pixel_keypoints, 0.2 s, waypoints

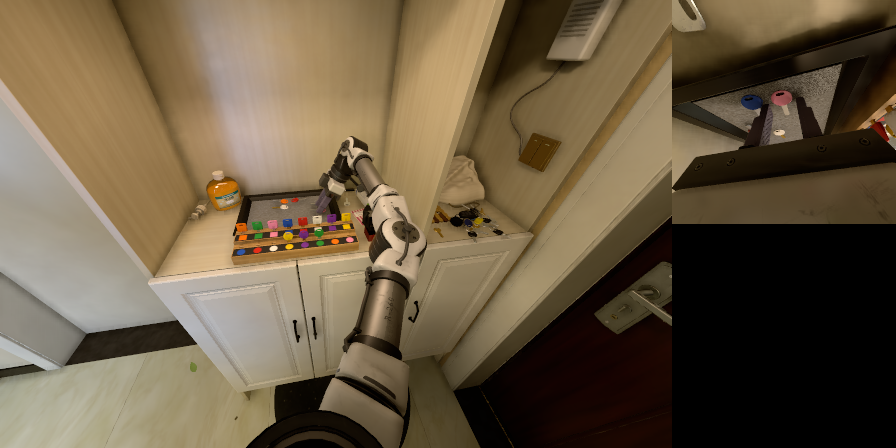R -57 -62 781, -50 72 48, 13 61 -78, 34. Base. Head -12 38. Camera 457, 0 -79 -61

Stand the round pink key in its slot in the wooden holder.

R502430502 E500500
